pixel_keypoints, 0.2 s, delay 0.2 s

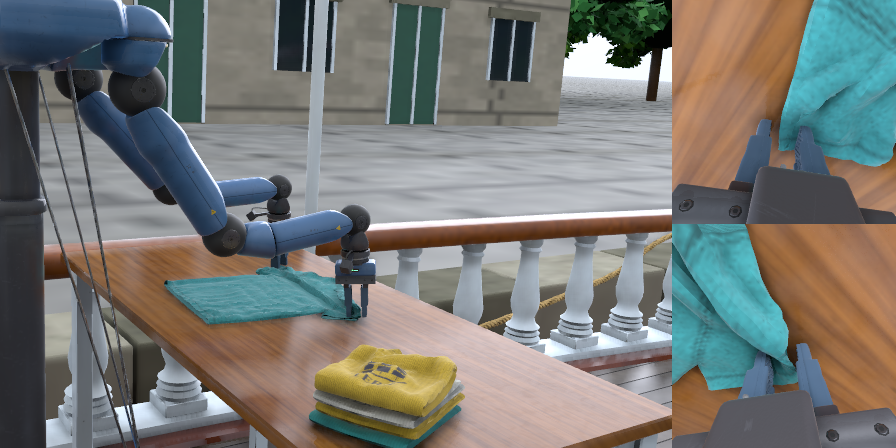R 50 209 1986, 3 98 19, 100 -1 -8, 26. L -166 111 2416, -1 96 27, -53 22 -82, 26. Base. Camera 612, 6 -98 -20

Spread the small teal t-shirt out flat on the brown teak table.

R525555503519628502538627502 L448495504445557506454550506
